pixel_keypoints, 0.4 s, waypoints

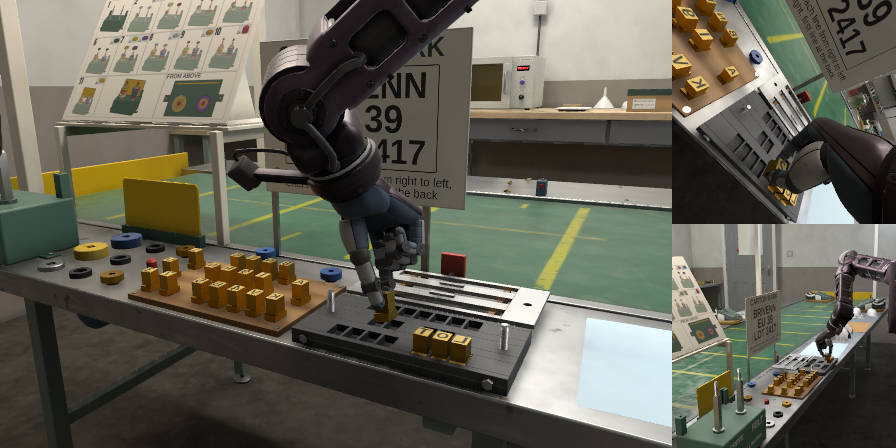R 45 66 505, 18 98 1, 50 -10 86, 5, tips 13 26 105, 13 50 106, 6 38 55, -8 34 49, -18 34 45. Base. Camera 242, -1 -97 -24

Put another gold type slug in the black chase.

R520452517542638519551631509t501509498i501490497m500500500r500500500l500500500
